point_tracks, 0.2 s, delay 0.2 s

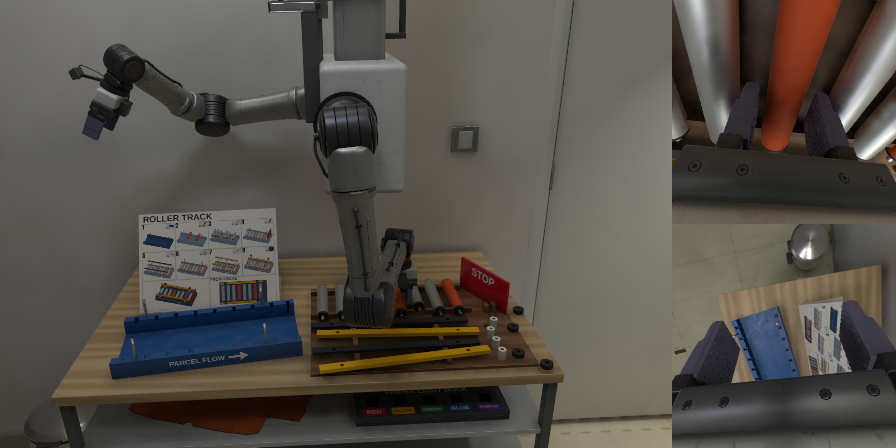R -583 -237 1349, -48 82 31, -3 -37 93, 94. L 175 208 1534, 3 93 37, 100 -4 3, 44. Base. Camera 810, -3 -93 -37
0: (115.7, 82.9, 1.311)
1: (89.9, 131.8, 1.296)
2: (106.9, 122.2, 1.402)
10: (398.0, 258.6, 1.489)
11: (408.7, 296.7, 1.535)
12: (386.0, 297.8, 1.533)
base: (0.000, 0.000, 0.000)

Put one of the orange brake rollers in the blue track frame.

10: (397.9, 261.6, 1.492)
11: (408.6, 299.4, 1.538)
12: (386.0, 300.5, 1.536)
